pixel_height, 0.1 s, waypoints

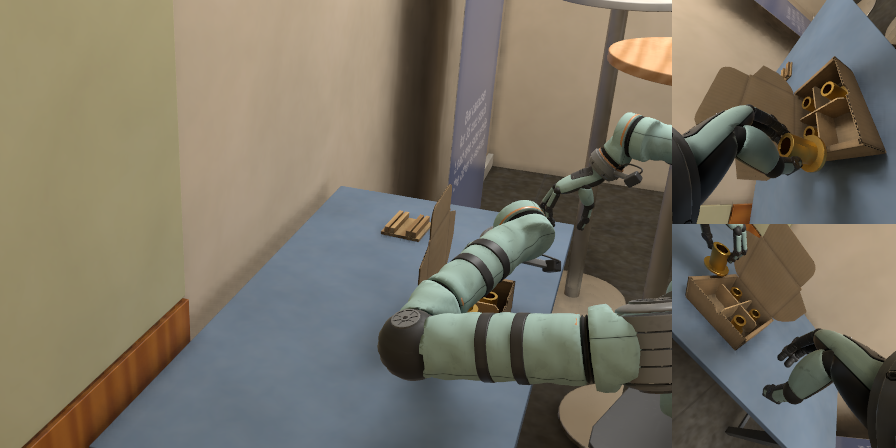R 452 660 1475, 0 100 0, -97 0 25, 39, tips 12 14 104, 18 65 105, 3 65 105. L 244 701 1288, -27 96 7, 20 13 -97, 25, tips 12 -20 104, 18 -59 105, 3 -57 105. Base. Camera 832, 1 42 91, 100 -4 0

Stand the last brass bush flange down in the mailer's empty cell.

R565222172500499501499t499499500i500500500m500500500 L480279130501505500485t501485496i499512497m500503499 B500500500
